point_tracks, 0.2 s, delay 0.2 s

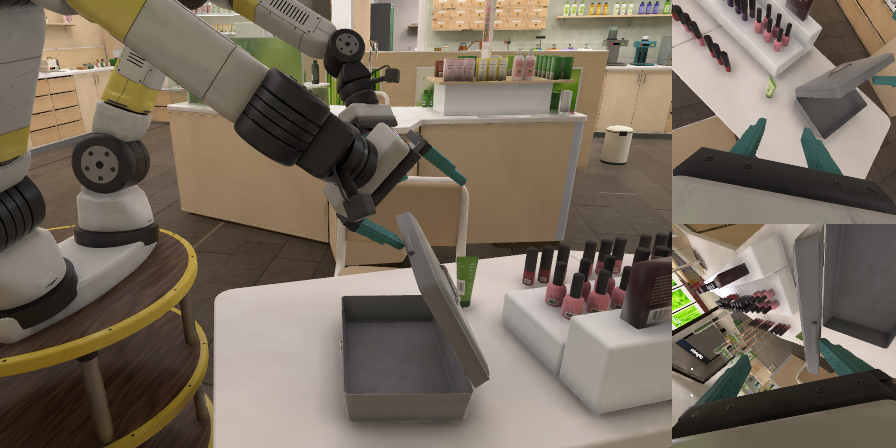R 120 -21 660, 67 33 67, -64 71 29, 110. L 101 -89 920, 33 94 -12, -70 16 -69, 58. Camera 484, -1 -93 -37
0: (368.5, 172.9, 0.579)
1: (456.9, 172.2, 0.641)
2: (391.0, 241.2, 0.678)
10: (366.9, 118.8, 0.935)
11: (375.0, 178.2, 0.893)
12: (400.8, 174.4, 0.947)

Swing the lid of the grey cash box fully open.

0: (432.0, 152.7, 0.571)
1: (513.9, 159.4, 0.635)
2: (440.6, 226.4, 0.671)
10: (394.5, 157.1, 0.969)
11: (404.2, 211.5, 0.908)
12: (434.3, 206.2, 0.950)
